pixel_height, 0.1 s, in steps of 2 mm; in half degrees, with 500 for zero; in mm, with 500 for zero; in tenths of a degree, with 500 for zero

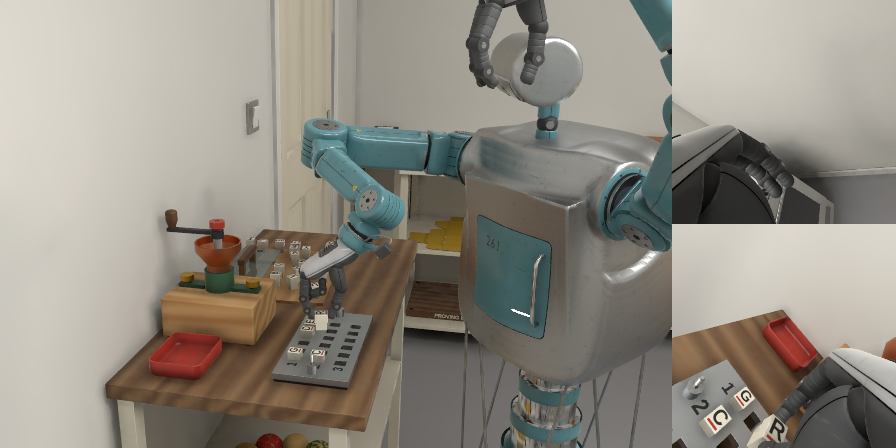R -23 526 1132, 0 100 0, -100 0 -2, 10, tips 16 30 124, 16 63 125, 7 45 62. L 194 66 778, 0 100 0, 88 0 47, 45, tips 15 -17 124, 21 -77 125, 4 -77 125. Base. Camera 1471, 0 30 95, 100 -1 0

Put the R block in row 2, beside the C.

R320322464500520500490t501512497i501489496m500500500 L507072703500500500501t500500500i500500500m500500500 B500500500
